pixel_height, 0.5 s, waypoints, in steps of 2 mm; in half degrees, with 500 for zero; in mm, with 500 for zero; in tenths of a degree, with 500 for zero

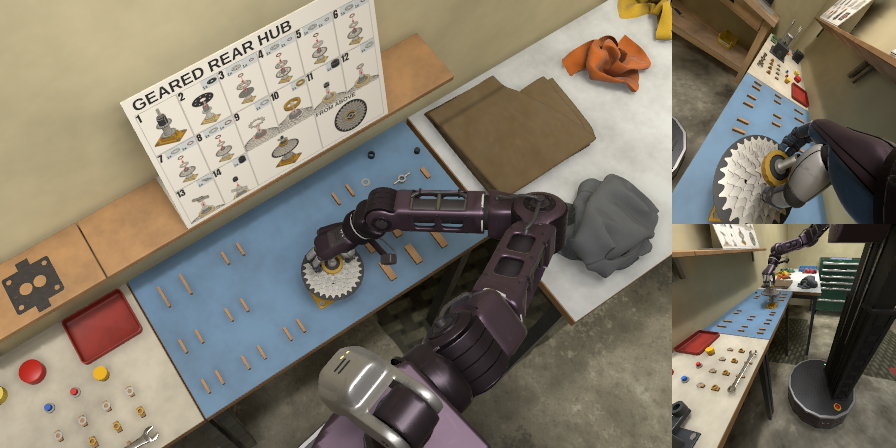R -14 1322 495, 1 100 0, -98 1 -21, 45, tips 12 10 105, 20 68 105, 5 68 105, -9 34 54, -18 33 48. Base. Camera 2256, -1 92 40, 100 1 0

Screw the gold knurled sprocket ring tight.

R331261467499427501479t500505500i500495500m500495500r500500500l500500502 B500500500
